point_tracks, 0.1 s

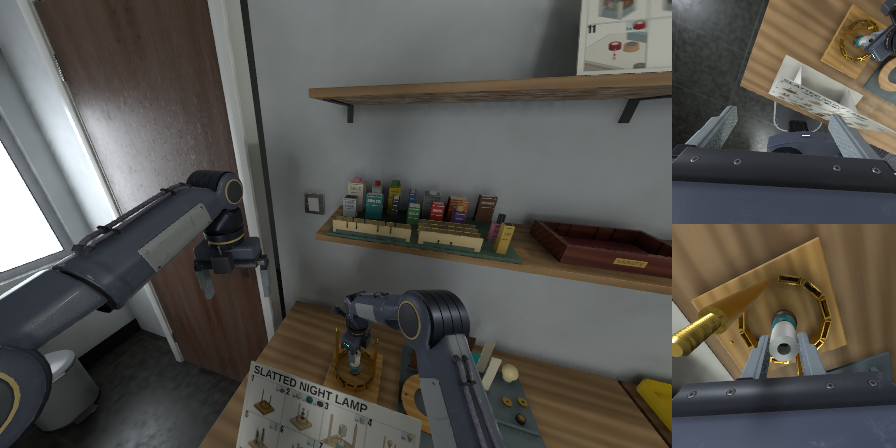R 66 444 764, 0 91 41, 59 -33 74, 32. L -210 144 484, 0 91 41, 100 -2 5, 110. Base. Camera 1591, 0 -91 -41
0: (355.8, 328.1, 0.714)
1: (350.4, 359.2, 0.745)
2: (358.4, 347.6, 0.783)
10: (226.6, 241.1, 0.434)
11: (268.1, 288.9, 0.487)
12: (206.7, 291.0, 0.480)
base: (0.000, 0.000, 0.000)

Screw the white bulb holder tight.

0: (355.7, 328.2, 0.715)
1: (345.7, 357.5, 0.751)
2: (362.8, 349.5, 0.777)
10: (226.5, 241.1, 0.434)
11: (268.1, 288.9, 0.487)
12: (206.7, 291.0, 0.480)
